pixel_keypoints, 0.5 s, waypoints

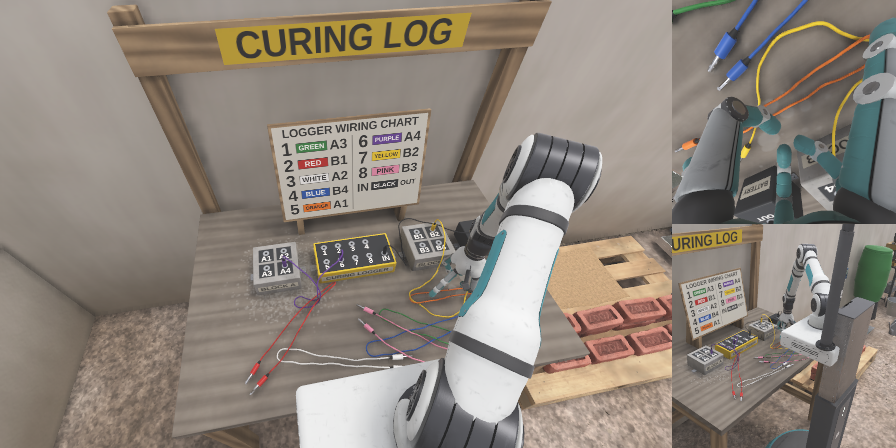R 399 180 1034, 0 65 76, -21 -75 63, 24, tips 0 -20 133, 113 -37 129, 11 16 133, -12 16 132, -113 -37 129. Base. Camera 976, 0 -64 -76

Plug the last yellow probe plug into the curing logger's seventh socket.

R626564561619603554612583558t500500500i501499499m500500500r500500501l500501500 B500500500
